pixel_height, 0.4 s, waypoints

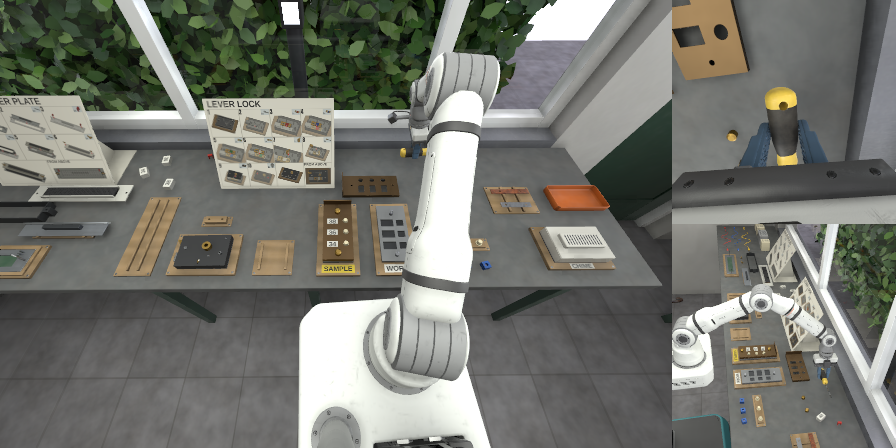R 285 648 731, 13 99 1, 3 -2 100, 33. Base. Camera 742, 0 84 54, 100 0 0

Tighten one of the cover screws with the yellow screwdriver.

R401152137533494488467 B500500500
